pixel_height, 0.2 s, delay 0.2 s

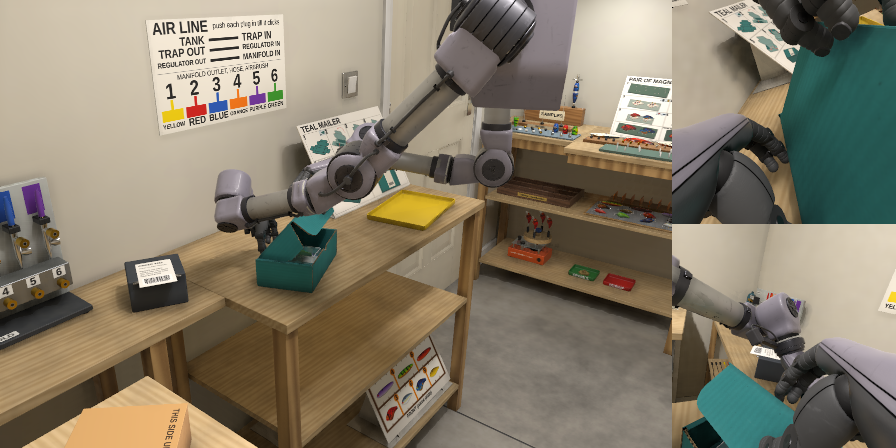R -60 470 1263, -24 86 -45, -93 -33 -14, 44, tips 16 17 124, 23 76 125, 5 76 125, -11 40 66, -27 37 59. L -171 581 1277, 14 99 4, -12 5 -99, 64, tips 14 -7 124, 24 -86 125, 5 -86 125, -11 -40 66, -27 -38 59. Base. Camera 638, 0 38 93, 100 0 0

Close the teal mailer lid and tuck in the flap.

R307215141499500498500t498500500i500500500m500499500r500500500l500500500 L267245057500500500500t502500500i500501500m500500500r500500500l500500500 B500500500
